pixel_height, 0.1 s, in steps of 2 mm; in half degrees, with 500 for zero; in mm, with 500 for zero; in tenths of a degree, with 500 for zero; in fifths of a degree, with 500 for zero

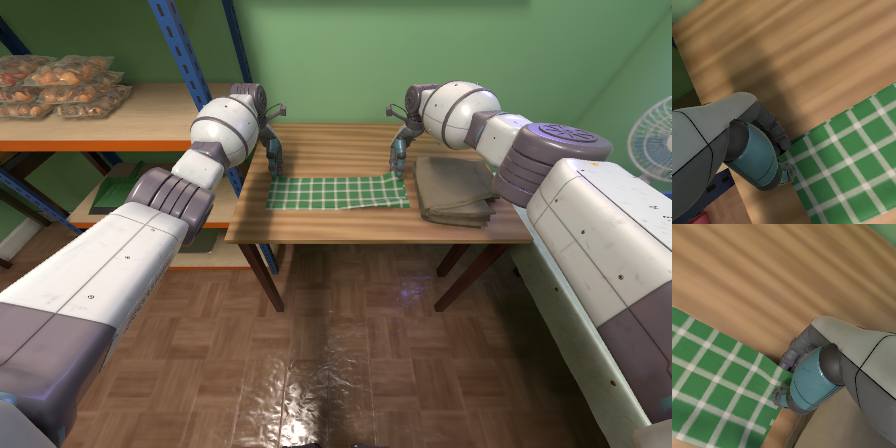R 227 576 703, -5 80 -59, -1 60 80, 23, tips 21 36 154, 30 79 154, 6 80 155. L -224 574 701, 6 80 -59, -1 -59 -81, 24, tips 21 -36 153, 30 -80 154, 6 -80 154. Base. Head 0 52. Camera 1385, 0 78 62, 100 0 0

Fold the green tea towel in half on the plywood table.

R396168407507500500501t500500500i500500500m499501500 L275167408507500500501t500501500i500500500m500500500 B500500500
